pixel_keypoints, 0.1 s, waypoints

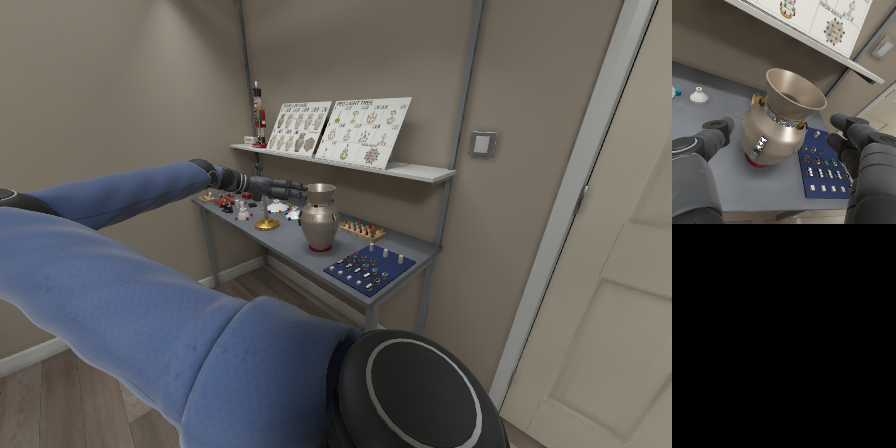R -167 -112 993, 80 14 59, 60 -5 -80, 125, tips 0 -77 177, 15 71 178, -15 70 178. Base. Head -72 22. Camera 1284, 0 -92 -38

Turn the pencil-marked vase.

R441406487450443487480425510t500493500i500512500m500512500 B500500500 E505501
